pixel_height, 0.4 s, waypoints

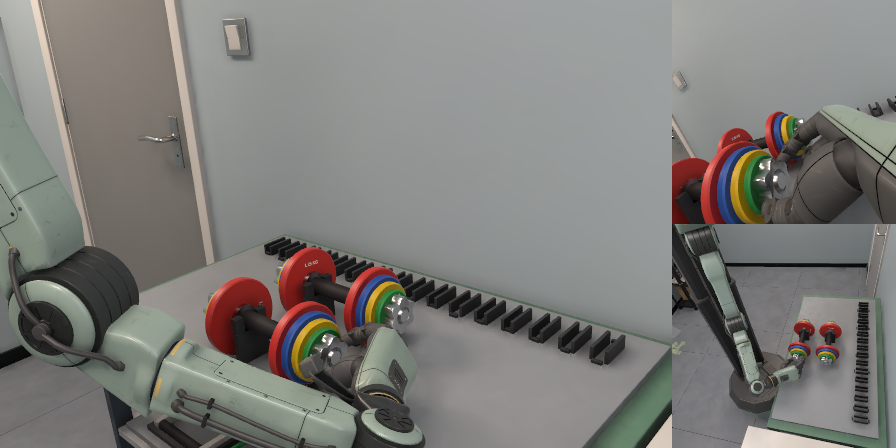R -38 471 788, -55 39 74, 71 -25 66, 26, tips 20 24 148, 26 87 150, 8 52 80, -13 49 72. Base. Camera 554, -3 33 94, 100 8 0

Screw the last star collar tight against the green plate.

R331361080491498509484t503540487i500460484m500501496r500501497 B500500500
